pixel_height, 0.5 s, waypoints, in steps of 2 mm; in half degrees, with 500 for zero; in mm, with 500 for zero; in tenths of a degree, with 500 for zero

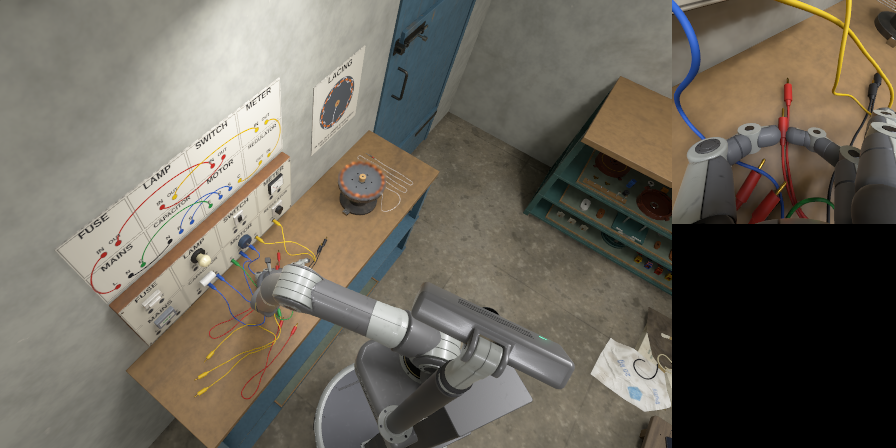R -111 1551 751, 5 68 73, 99 -14 6, 5, tips 0 -16 158, 30 117 164, 0 12 160, -30 123 159. Base. Camera 2381, 6 85 53, 100 -7 0

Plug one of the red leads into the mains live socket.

R277268422500500500495t500512493i500488508m500482489r500486511
